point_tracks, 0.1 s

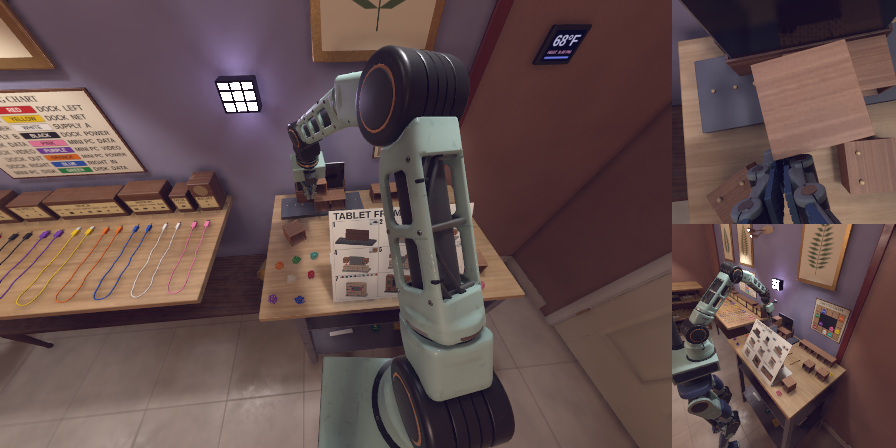R -93 -108 805, -6 41 91, 98 -17 14, 2. Base. Camera 706, 0 -67 -74
0: (307.6, 172.2, 0.696)
1: (306.1, 193.4, 0.803)
2: (312.3, 192.5, 0.806)
base: (0.000, 0.000, 0.000)

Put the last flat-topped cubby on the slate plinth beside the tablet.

0: (295.1, 178.5, 0.730)
1: (295.8, 197.7, 0.838)
2: (301.1, 197.1, 0.841)
